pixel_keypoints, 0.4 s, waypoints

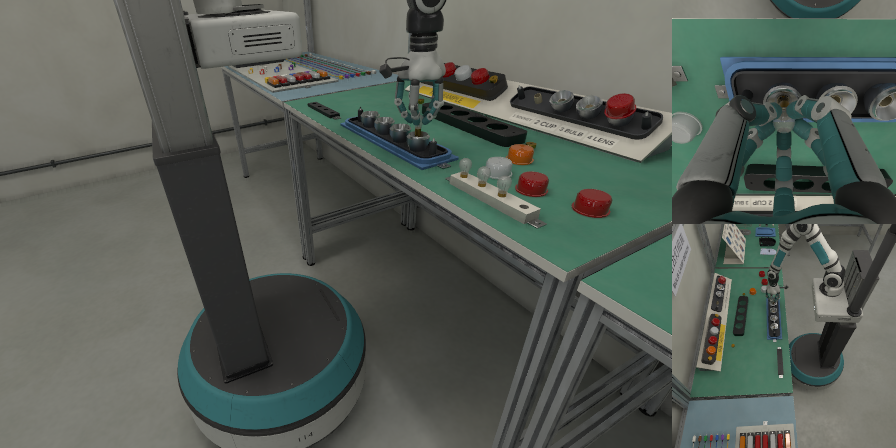R 200 -258 902, 6 84 53, 45 -50 74, 19, tips 0 -18 146, 17 -6 146, 10 14 147, -10 14 146, -17 -5 147. Base. Camera 1167, -6 -84 -53

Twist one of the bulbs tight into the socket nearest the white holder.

R585261499580342505583338493t500505497i492503495m495493495r506495497l509503495 B500500500
